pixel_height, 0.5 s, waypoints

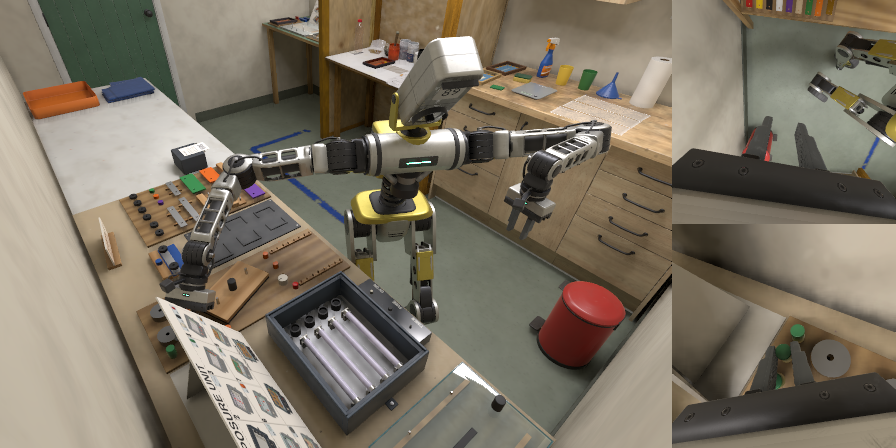R -371 834 564, -13 74 -66, -98 0 20, 19. L 512 686 810, 0 100 0, -52 0 85, 32. Base. Camera 888, 1 64 77, 100 -1 0

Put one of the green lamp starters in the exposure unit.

R205297127500525500481 L516230202 B500500500
